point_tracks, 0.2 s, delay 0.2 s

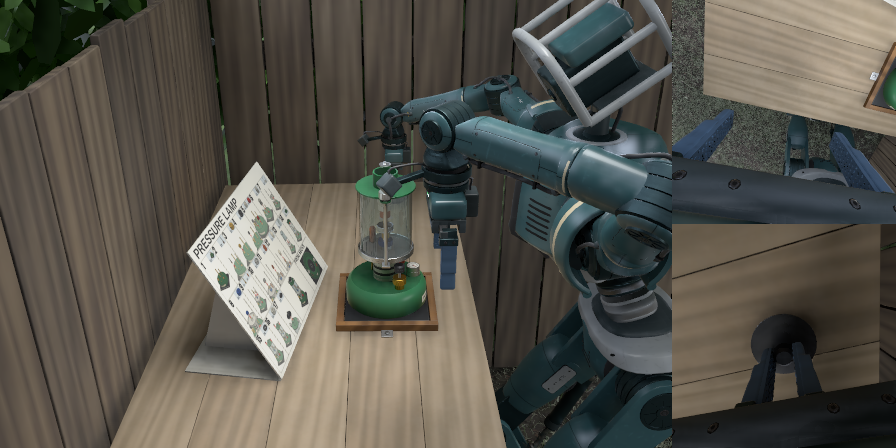R 161 -103 2055, 4 89 46, 7 -46 89, 21. L 160 53 1098, 4 89 45, 4 -45 89, 110. Base. Camera 881, -4 -89 -45
0: (392.8, 145.2, 2.000)
1: (393.1, 188.8, 2.037)
2: (393.1, 182.8, 2.073)
10: (445.0, 184.8, 1.044)
11: (439.1, 238.2, 1.156)
12: (447.0, 281.8, 1.041)
base: (0.000, 0.000, 0.000)

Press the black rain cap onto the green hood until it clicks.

0: (392.7, 138.5, 1.982)
1: (393.0, 181.9, 2.023)
2: (393.0, 177.4, 2.050)
